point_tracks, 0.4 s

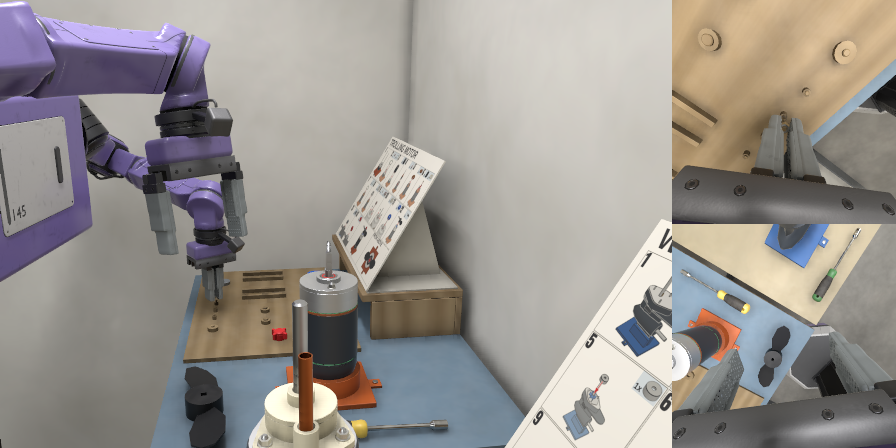R -164 14 714, 13 98 14, -66 19 -73, 94. L -271 155 1277, 0 96 26, -78 17 -60, 9. Base. Camera 535, 0 -97 -26
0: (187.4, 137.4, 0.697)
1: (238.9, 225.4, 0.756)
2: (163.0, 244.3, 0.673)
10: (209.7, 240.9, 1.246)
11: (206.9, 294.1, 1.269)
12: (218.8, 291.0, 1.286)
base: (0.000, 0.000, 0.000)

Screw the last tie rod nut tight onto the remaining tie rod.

0: (187.4, 137.5, 0.697)
1: (239.0, 225.5, 0.756)
2: (163.0, 244.3, 0.673)
10: (209.6, 240.9, 1.246)
11: (207.6, 294.0, 1.270)
12: (218.2, 291.2, 1.285)
